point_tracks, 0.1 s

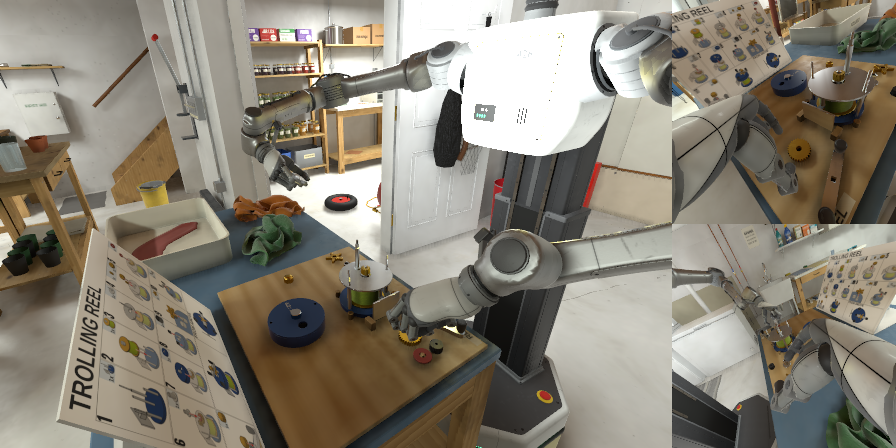R -84 -123 939, 84 51 18, -6 43 -90, 21, tips 15 24 122, 17 77 124, 7 47 80, -11 43 71. L 156 190 599, 4 70 71, 100 -8 3, 33, tips 14 -16 124, 16 -84 125, 7 -47 80, -11 -44 71. Base. Camera 498, -4 -90 -43
0: (270.5, 158.7, 0.916)
1: (307.5, 178.8, 0.957)
2: (305.5, 183.2, 0.920)
3: (0.015, 0.024, 0.122)
4: (0.017, 0.077, 0.124)
5: (0.007, 0.047, 0.080)
6: (-0.011, 0.043, 0.071)
10: (429.5, 289.1, 0.514)
11: (432.4, 323.4, 0.600)
12: (404.3, 326.0, 0.598)
13: (0.014, -0.016, 0.124)
14: (0.016, -0.084, 0.125)
15: (0.007, -0.047, 0.080)
16: (-0.011, -0.044, 0.071)
base: (0.000, 0.000, 0.000)

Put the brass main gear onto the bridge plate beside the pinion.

0: (270.5, 158.6, 0.916)
1: (307.5, 178.7, 0.957)
2: (305.5, 183.1, 0.920)
3: (0.016, 0.024, 0.122)
6: (-0.011, 0.044, 0.071)
10: (428.6, 289.7, 0.515)
11: (431.5, 323.7, 0.602)
12: (403.6, 326.3, 0.600)
13: (0.014, -0.017, 0.124)
15: (0.007, -0.047, 0.079)
